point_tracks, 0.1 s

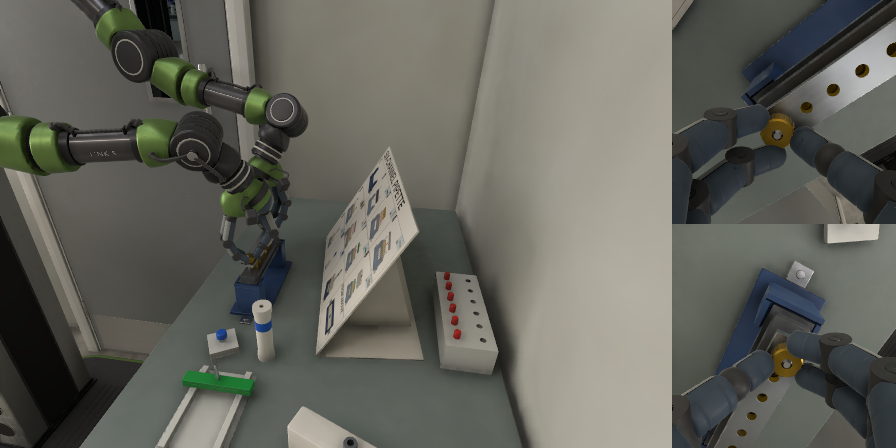R -167 56 731, -5 89 46, -92 14 -38, 9, tips 0 -15 144, 12 10 145, -12 13 147. L -153 -5 850, 1 87 50, -78 31 -53, 6, tips 0 12 144, 12 -17 147, -12 -5 144. Base. Camera 533, 2 -88 -47
0: (245.2, 195.0, 0.676)
1: (256.2, 251.0, 0.736)
2: (241.0, 253.5, 0.725)
3: (0.000, -0.015, 0.144)
4: (0.012, 0.010, 0.145)
5: (-0.012, 0.013, 0.147)
10: (261.4, 170.7, 0.790)
11: (261.7, 222.5, 0.843)
12: (272.1, 218.8, 0.857)
13: (0.000, 0.012, 0.144)
14: (0.012, -0.017, 0.147)
15: (-0.012, -0.005, 0.144)
base: (0.000, 0.000, 0.000)

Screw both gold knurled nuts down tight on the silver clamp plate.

0: (244.7, 195.5, 0.677)
1: (256.4, 251.2, 0.738)
2: (239.3, 253.9, 0.726)
3: (0.000, -0.017, 0.144)
4: (0.012, 0.013, 0.145)
5: (-0.012, 0.016, 0.147)
10: (262.0, 170.8, 0.788)
11: (261.7, 223.0, 0.840)
12: (273.7, 218.7, 0.856)
13: (0.000, 0.015, 0.144)
14: (0.012, -0.019, 0.147)
15: (-0.012, -0.008, 0.144)
